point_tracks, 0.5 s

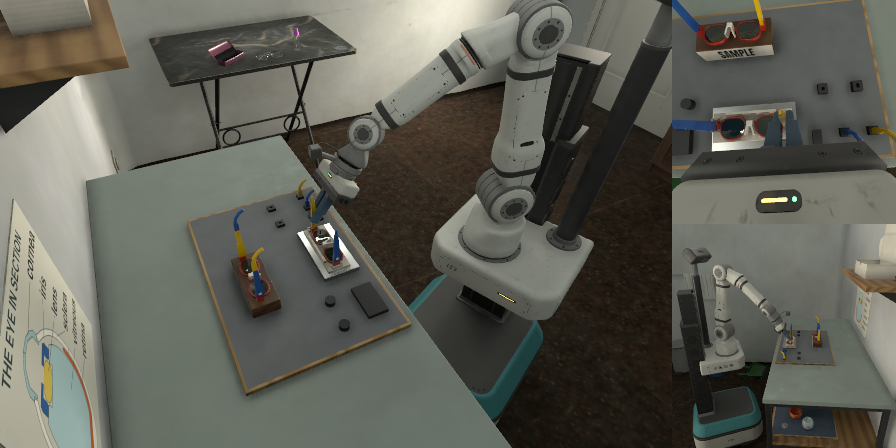R -49 -18 1017, -51 78 36, -44 -60 67, 5. Base. Camera 741, 0 -74 -67
0: (340.4, 172.2, 0.973)
1: (315.8, 218.4, 1.009)
2: (311.4, 212.1, 1.025)
base: (0.000, 0.000, 0.000)

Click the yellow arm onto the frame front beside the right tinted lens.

0: (339.6, 176.2, 0.980)
1: (314.8, 221.4, 1.017)
2: (311.3, 216.3, 1.030)
